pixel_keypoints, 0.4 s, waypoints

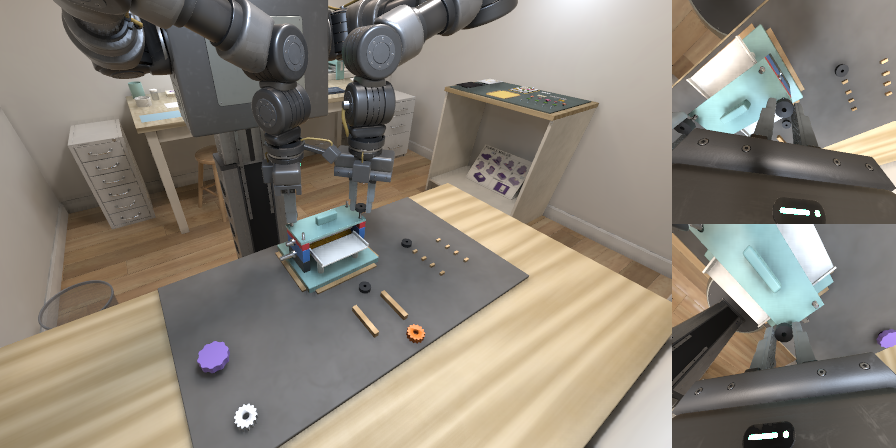R -92 -24 629, -1 80 60, 13 60 -79, 24. L 54 -40 655, -1 81 59, 98 14 -17, 23. Base. Camera 497, 1 -80 -59

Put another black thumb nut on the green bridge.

R451409515455484497455492527 L528400511528478514519476508 B500500501
